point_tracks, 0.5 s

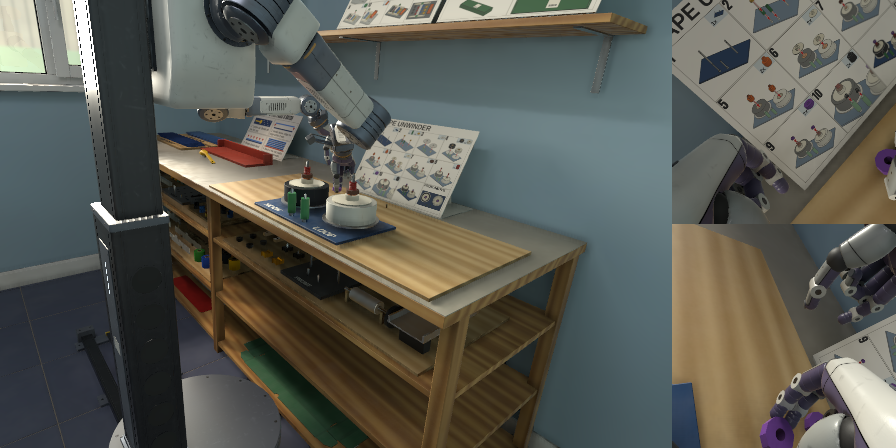R 4 -125 1432, -5 94 33, 8 -33 94, 24, tips 15 27 124, 23 67 125, 7 66 125, -10 40 63, -21 39 58. L 0 -229 1540, -3 96 28, -92 8 -39, 25, tips 15 -19 124, 15 -75 125, 6 -44 74, -10 -40 66, -22 -39 59. Base. Camera 1208, 5 -94 -33
0: (338.1, 151.1, 1.393)
1: (335.6, 187.9, 1.411)
2: (336.6, 184.8, 1.453)
3: (0.015, 0.027, 0.124)
4: (0.023, 0.067, 0.125)
5: (0.007, 0.066, 0.125)
6: (-0.010, 0.040, 0.063)
7: (-0.021, 0.039, 0.058)
10: (336.2, 127.0, 1.506)
11: (329.3, 160.7, 1.531)
12: (340.7, 160.3, 1.549)
13: (0.015, -0.019, 0.124)
14: (0.015, -0.075, 0.125)
15: (0.006, -0.044, 0.074)
16: (-0.010, -0.040, 0.066)
17: (-0.022, -0.039, 0.059)
base: (0.000, 0.000, 0.000)

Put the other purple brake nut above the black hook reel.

0: (344.2, 135.4, 1.283)
1: (341.8, 175.0, 1.309)
2: (341.6, 173.0, 1.336)
3: (0.017, 0.046, 0.119)
4: (0.022, 0.057, 0.123)
5: (0.005, 0.056, 0.122)
6: (-0.010, 0.040, 0.059)
7: (-0.021, 0.040, 0.053)
10: (339.7, 128.6, 1.490)
11: (332.7, 162.6, 1.516)
12: (344.0, 162.3, 1.534)
14: (0.014, -0.074, 0.125)
15: (0.006, -0.043, 0.074)
17: (-0.021, -0.039, 0.059)
